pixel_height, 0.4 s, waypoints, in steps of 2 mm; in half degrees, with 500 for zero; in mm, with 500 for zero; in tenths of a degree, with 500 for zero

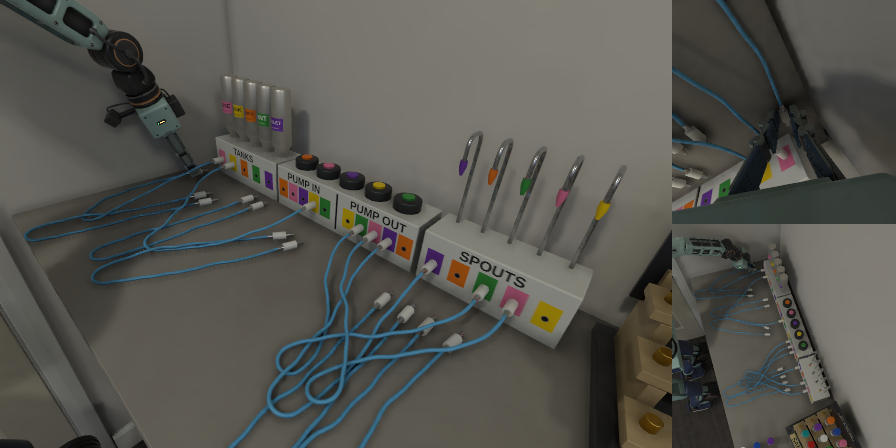R -336 328 783, 20 91 36, -56 -20 81, 20. Base. Camera 1227, 3 52 85, 100 -6 0

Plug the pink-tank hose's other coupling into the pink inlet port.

R190165449501500501480 B500500500
